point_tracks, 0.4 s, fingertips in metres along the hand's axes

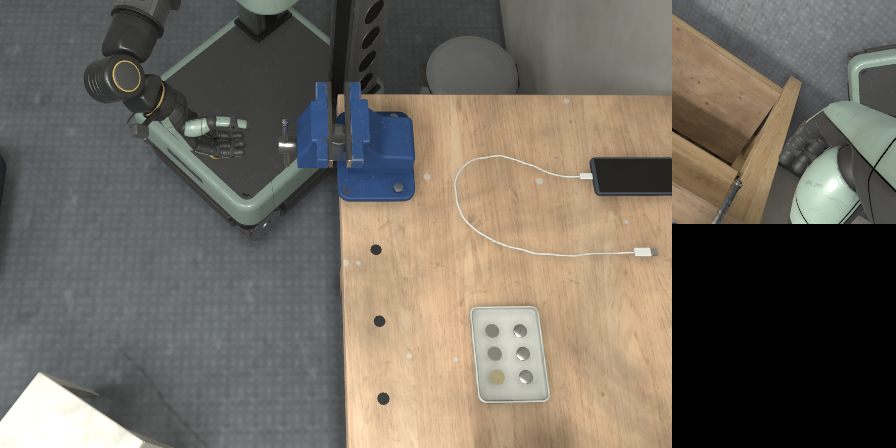R -163 -147 1249, 98 9 20, -22 38 90, 67, tips 15 6 125, 21 88 126, 4 88 125, -12 89 121. Camera 1116, 4 -39 -92
0: (167.2, 128.6, 1.225)
1: (241.8, 123.8, 1.209)
2: (236.7, 148.5, 1.288)
3 thumb: (0.015, 0.006, 0.125)
4 index: (0.021, 0.088, 0.126)
5 middle: (0.004, 0.088, 0.125)
6 ring: (-0.012, 0.089, 0.121)

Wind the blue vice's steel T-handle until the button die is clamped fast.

done
